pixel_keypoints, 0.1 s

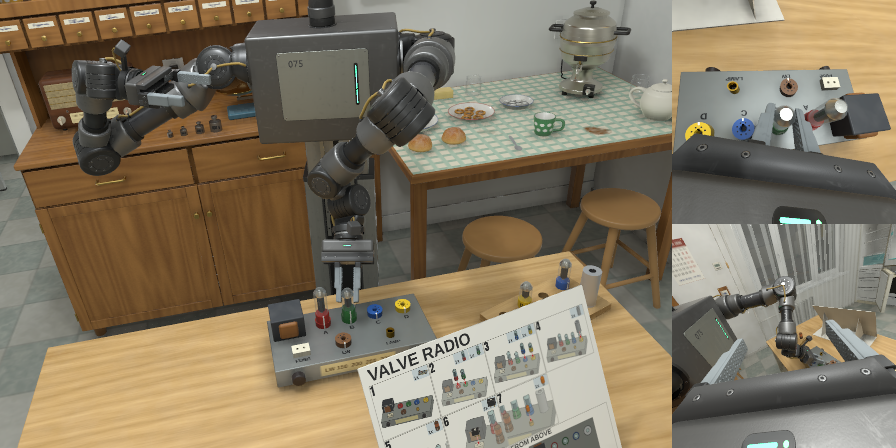R -297 -277 1222, 96 14 -23, -27 55 -79, 110. L 25 155 1263, -2 98 -22, -99 1 12, 25. Base. Camera 912, -7 -85 -53

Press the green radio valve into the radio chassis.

R305291501370282501341316501 L511523500496605500525605499 B500500500
